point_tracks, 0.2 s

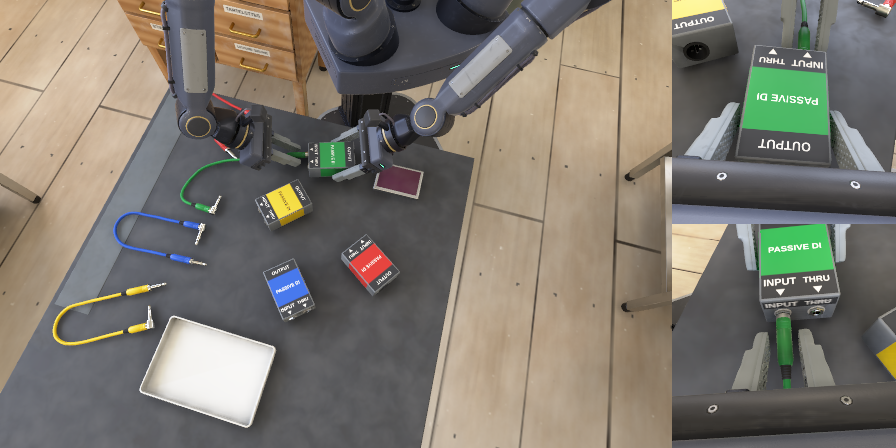R -93 -153 854, 74 21 64, 4 93 -36, 25. L 5 -142 849, -79 25 56, -5 -93 35, 76. Camera 766, 1 -35 -93
0: (244.8, 134.3, 0.777)
1: (292.9, 144.9, 0.862)
2: (293.0, 162.8, 0.846)
10: (384.3, 138.0, 0.782)
11: (336.3, 139.7, 0.866)
12: (338.4, 178.0, 0.832)

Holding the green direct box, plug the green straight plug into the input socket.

0: (244.3, 134.4, 0.777)
1: (292.5, 143.1, 0.864)
2: (292.6, 164.5, 0.844)
10: (383.5, 138.1, 0.782)
11: (335.9, 139.0, 0.868)
12: (338.1, 179.4, 0.832)
